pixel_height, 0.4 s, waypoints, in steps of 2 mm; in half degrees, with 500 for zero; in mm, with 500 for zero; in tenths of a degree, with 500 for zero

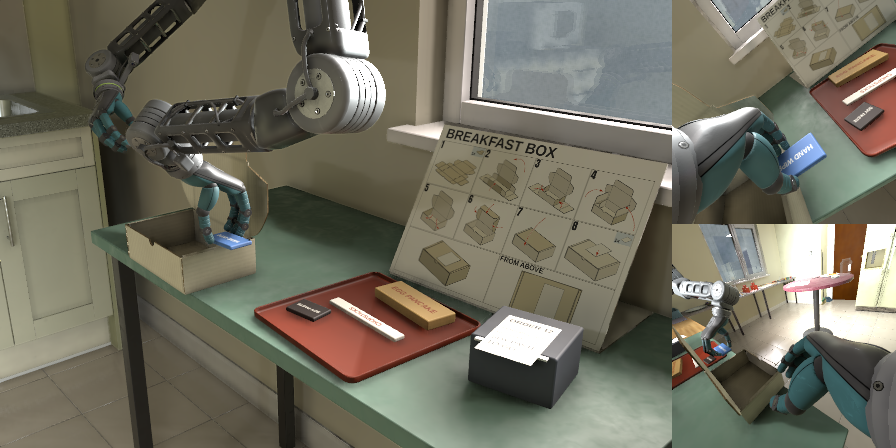R -432 325 1445, 63 72 -30, -42 -1 -91, 37, tips 15 21 125, 24 72 125, 6 72 125, -10 40 66. L -194 418 1142, 0 100 1, -77 1 -64, 40, tips 15 -15 124, 21 -71 126, 4 -71 125, -12 -67 122. Base. Camera 1330, 0 33 94, 100 0 0

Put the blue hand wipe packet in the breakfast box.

R131142502500500500499t500500500i500500500m500500500r500500499 L204229446500501500486t501490499i500506499m500503499r500502499 B500500499
